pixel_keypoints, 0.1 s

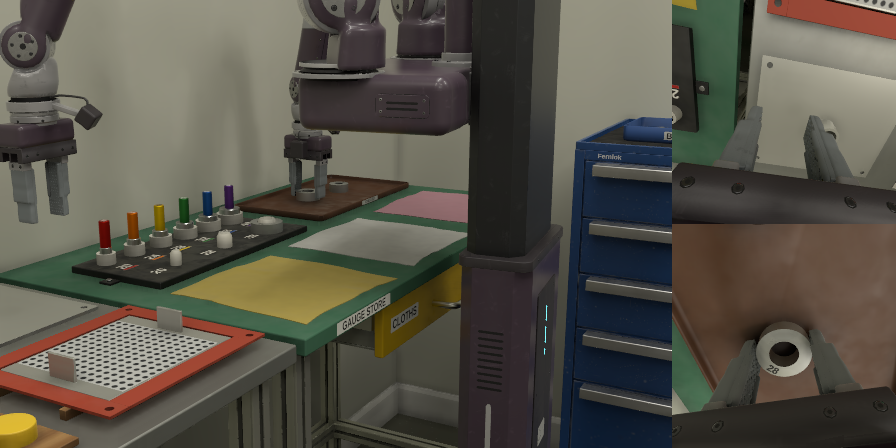R -61 -72 1989, 0 97 24, 86 12 -50, 51. L -403 -19 1254, 2 97 24, -51 21 -83, 44. Base. Camera 1262, -1 -97 -23

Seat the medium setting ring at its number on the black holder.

R471357498460437497483441499 L201348500 B500500500
